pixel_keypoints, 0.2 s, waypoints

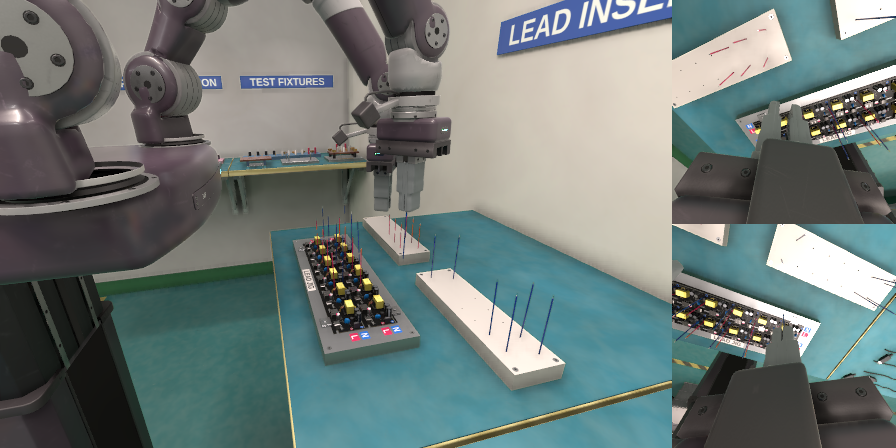R 113 -34 491, 4 94 35, 71 22 -67, 0. L 95 -42 655, 2 94 35, -33 34 -88, 12. Base. Camera 326, -2 -94 -35

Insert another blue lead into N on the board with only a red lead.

R546351553539465549549468550 L552388574549473569552466573 B500500500
